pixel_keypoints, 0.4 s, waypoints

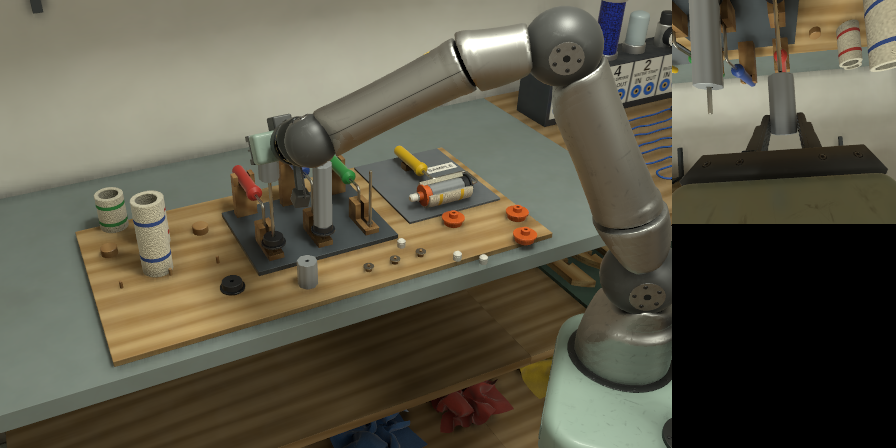R -118 -135 1277, -37 -7 93, -91 24 -34, 36. Base. Camera 825, -1 -84 -54

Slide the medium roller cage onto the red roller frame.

R453389505444386503418394505 B500500500
